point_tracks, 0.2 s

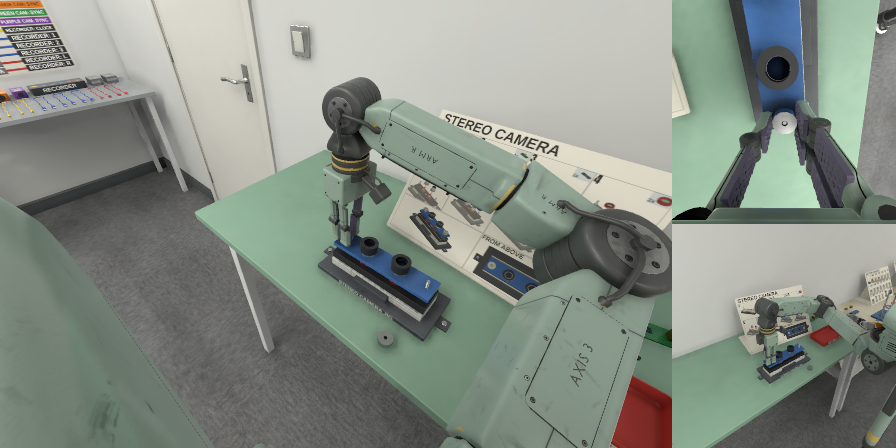R 25 13 573, 0 76 65, -75 43 -51, 25. Base. Camera 476, 0 -76 -64
0: (348.8, 178.5, 0.495)
1: (354.8, 224.4, 0.584)
2: (339.0, 234.1, 0.561)
base: (0.000, 0.000, 0.000)

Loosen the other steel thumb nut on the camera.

0: (348.7, 178.6, 0.495)
1: (358.4, 226.0, 0.580)
2: (335.4, 232.6, 0.565)
